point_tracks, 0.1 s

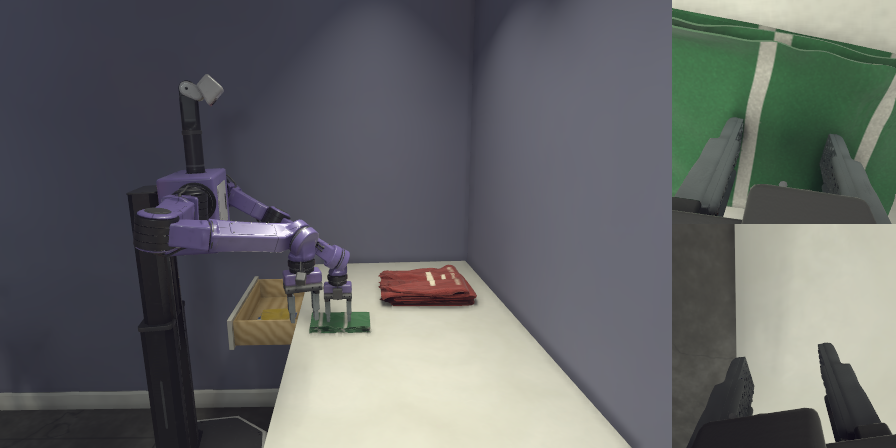R -83 240 1154, 3 98 21, 97 -8 23, 51. L 10 322 1524, 3 99 16, -100 3 3, 60. Base. Camera 1456, -3 -98 -21
0: (300.9, 270.8, 1.129)
1: (289.7, 316.4, 1.146)
2: (316.4, 312.9, 1.162)
10: (336.7, 282.8, 1.505)
11: (326.2, 316.6, 1.525)
12: (349.4, 316.1, 1.523)
base: (0.000, 0.000, 0.000)

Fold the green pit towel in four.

0: (301.1, 270.4, 1.130)
1: (289.9, 316.0, 1.147)
2: (316.5, 312.5, 1.163)
10: (336.7, 284.2, 1.506)
11: (326.3, 318.0, 1.526)
12: (349.4, 317.5, 1.524)
